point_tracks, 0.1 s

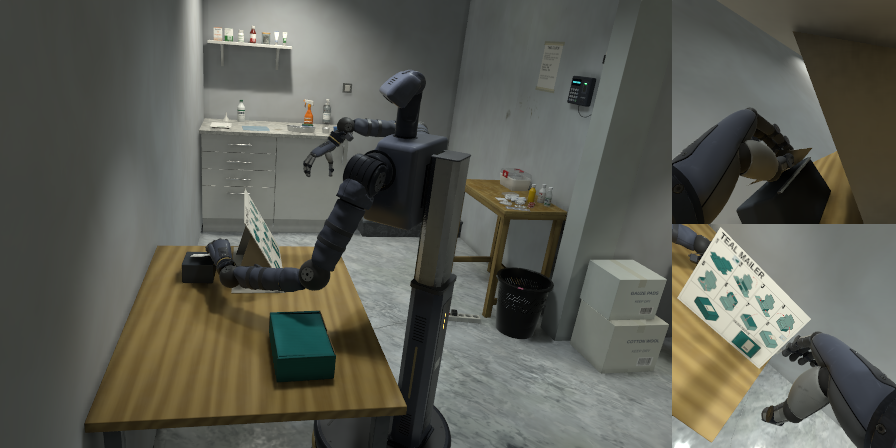R -68 -208 2104, -7 94 33, -94 4 -33, 80, tips 15 -1 124, 21 94 125, 4 95 126, -13 95 121, -28 96 107. L -422 103 1854, -40 18 90, 14 98 -13, 0, tips 15 -41 123, 20 -53 125, 4 -51 125, -12 -49 121, -27 -51 110. Base. Camera 861, 8 -94 -34
0: (320.4, 143.8, 2.064)
1: (330.0, 172.5, 2.120)
2: (306.9, 172.8, 2.087)
3: (0.015, -0.001, 0.124)
4: (0.021, 0.094, 0.125)
5: (0.004, 0.095, 0.126)
6: (-0.013, 0.095, 0.121)
7: (-0.028, 0.096, 0.107)
10: (225.8, 246.8, 1.747)
11: (219.2, 254.1, 1.853)
12: (218.6, 248.6, 1.856)
13: (0.015, -0.041, 0.123)
14: (0.020, -0.053, 0.125)
15: (0.004, -0.051, 0.125)
16: (-0.012, -0.049, 0.121)
17: (-0.027, -0.051, 0.110)
base: (0.000, 0.000, 0.000)

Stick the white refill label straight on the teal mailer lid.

0: (320.5, 143.8, 2.063)
1: (330.0, 172.5, 2.120)
2: (307.0, 172.8, 2.087)
4: (0.020, 0.094, 0.125)
10: (223.2, 236.8, 1.732)
11: (216.7, 244.6, 1.839)
12: (216.1, 239.1, 1.842)
13: (0.016, -0.049, 0.121)
14: (0.021, -0.049, 0.123)
15: (0.004, -0.049, 0.124)
16: (-0.013, -0.049, 0.121)
